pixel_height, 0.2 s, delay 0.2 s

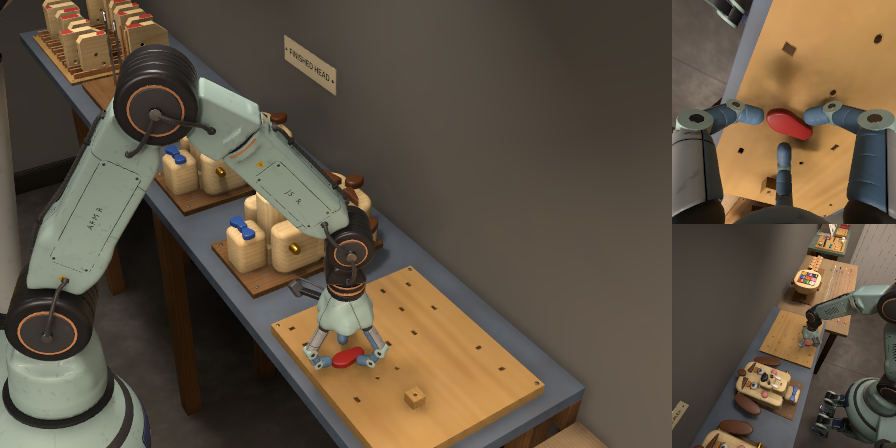R 29 947 911, 0 100 0, 84 0 54, 48, tips 0 -32 133, 27 16 132, -28 16 132. Base. Camera 957, 1 59 80, 100 -2 0

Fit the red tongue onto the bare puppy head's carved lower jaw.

R343360001500500500483t500507500i492495501m508495501
